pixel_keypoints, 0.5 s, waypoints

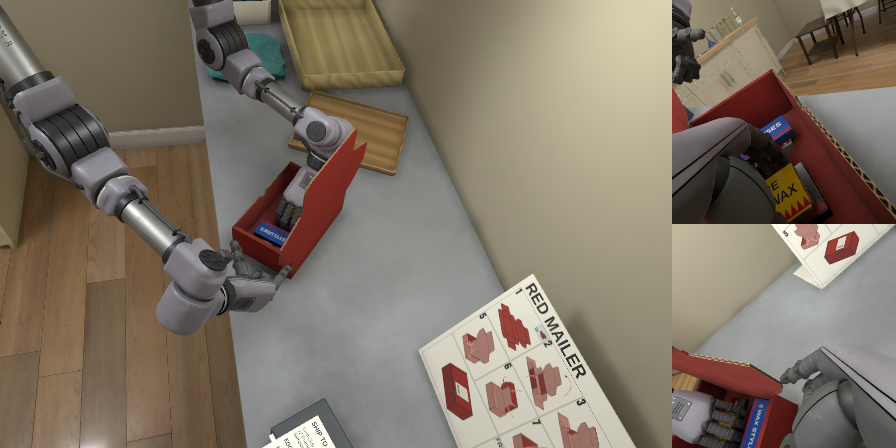R -145 71 973, -3 -50 87, 80 51 32, 70, tips 15 -12 123, 26 102 126, 5 44 74, -11 40 66, -27 37 60. L -107 -31 1214, -21 55 81, 47 -66 58, 69, tips 18 -4 125, 24 -88 125, 5 -88 125, -14 -88 122, -37 -88 109. Base. Camera 986, 12 -58 -80

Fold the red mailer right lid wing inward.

R405593515394521514432555513t500500500i500503499m500500500r500500500l500500500 L462437510462468505447496513t497491500i500505500m500502500r500500500l500500500 B500500500
